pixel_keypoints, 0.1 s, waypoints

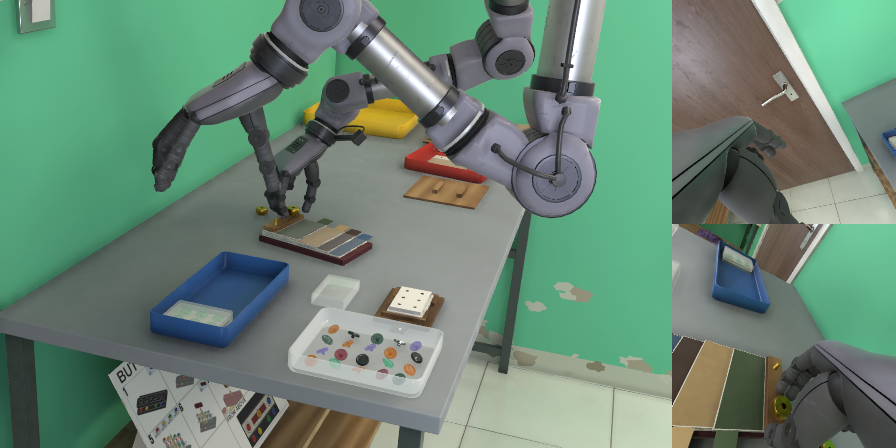R -79 -31 1710, -6 93 37, -84 16 -53, 35, tips 15 22 125, 23 72 125, 5 72 125, -11 40 66, -27 38 59. L -129 -51 990, -6 93 35, 100 6 3, 96, tips 15 12 123, 26 -105 124, 5 -106 125, -16 -106 122, -40 -102 103. Base. Camera 626, 6 -93 -35

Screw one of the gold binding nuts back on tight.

R459383500468468503446478494t500500500i500501500m500500500r500500500l500500500 L385270500 B500500500
